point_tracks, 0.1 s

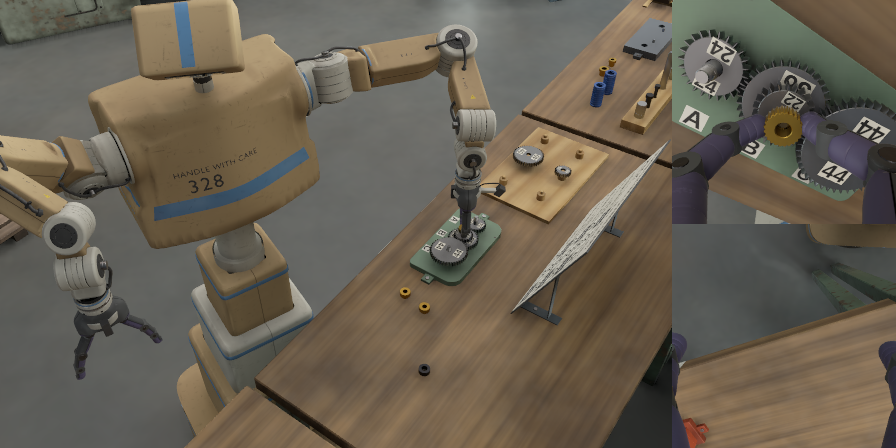R -402 242 1334, 6 72 69, 86 -39 32, 126, tips 0 -74 146, 0 74 147. L 312 10 1755, 6 72 69, -7 69 -72, 19, tips 0 18 145, 0 -18 146. Base. Camera 1308, -6 -72 -69
0: (99.4, 312.7, 1.251)
1: (79.6, 371.5, 1.310)
2: (155.3, 336.3, 1.358)
3: (0.000, -0.074, 0.146)
4: (0.000, 0.074, 0.147)
10: (465.9, 189.9, 1.672)
11: (463.3, 232.5, 1.741)
12: (462.3, 221.4, 1.769)
13: (0.000, 0.018, 0.145)
14: (0.000, -0.018, 0.146)
base: (0.000, 0.000, 0.000)

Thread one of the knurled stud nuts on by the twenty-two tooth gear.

0: (99.3, 312.7, 1.251)
1: (79.5, 371.6, 1.310)
2: (155.2, 336.4, 1.357)
10: (465.8, 189.9, 1.673)
11: (460.6, 229.9, 1.748)
12: (464.7, 223.8, 1.763)
13: (0.000, -0.001, 0.138)
14: (0.000, 0.009, 0.133)
